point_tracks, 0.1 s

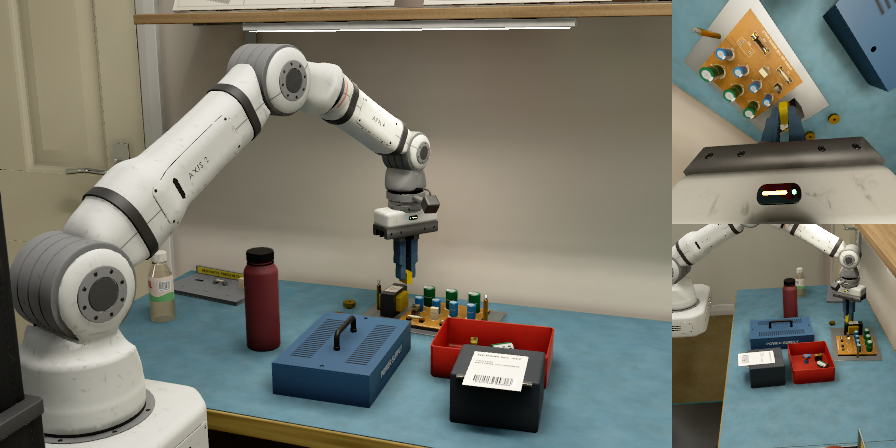R 128 87 1513, 2 97 25, -87 14 -47, 10. Base. Camera 546, -2 -97 -24
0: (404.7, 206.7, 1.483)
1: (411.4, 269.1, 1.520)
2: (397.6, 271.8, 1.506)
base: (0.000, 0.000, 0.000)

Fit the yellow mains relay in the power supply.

0: (432.9, 209.8, 1.458)
1: (436.0, 273.2, 1.494)
2: (429.2, 275.9, 1.480)
